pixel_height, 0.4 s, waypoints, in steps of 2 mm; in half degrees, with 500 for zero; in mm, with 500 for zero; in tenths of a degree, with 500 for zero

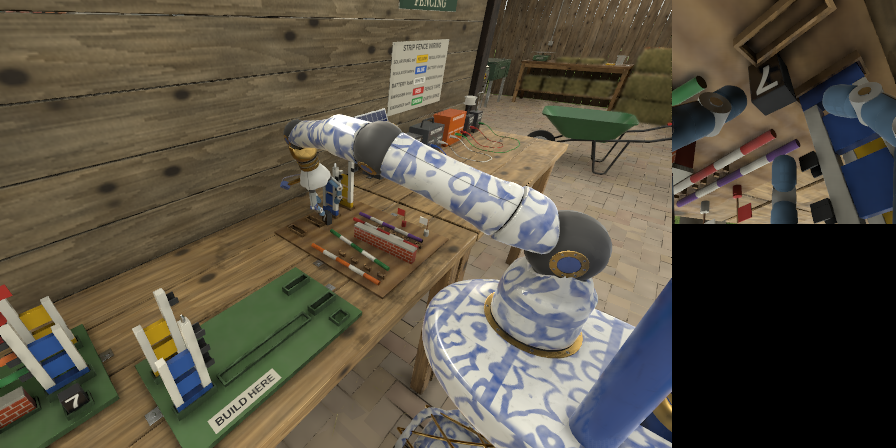R -35 478 892, 26 94 22, 31 -29 91, 55, tips 0 -35 147, 31 18 147, -31 18 147. Base. Camera 1407, 0 53 85, 100 0 0

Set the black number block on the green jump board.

R325210451501502501484t500510500i494496500m507495500 B500500500
